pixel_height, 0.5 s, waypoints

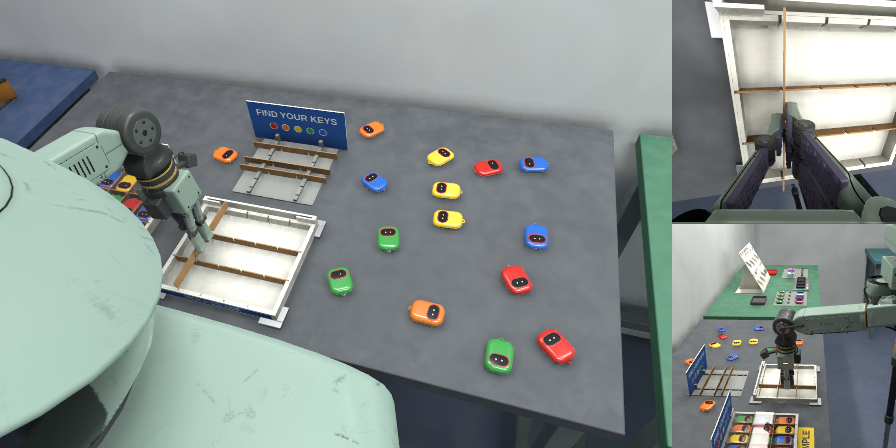R -312 691 584, 15 99 -5, 94 -16 -31, 1. Base. Camera 736, -7 75 65, 100 9 0

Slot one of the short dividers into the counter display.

R199238041500499500499 B500500500
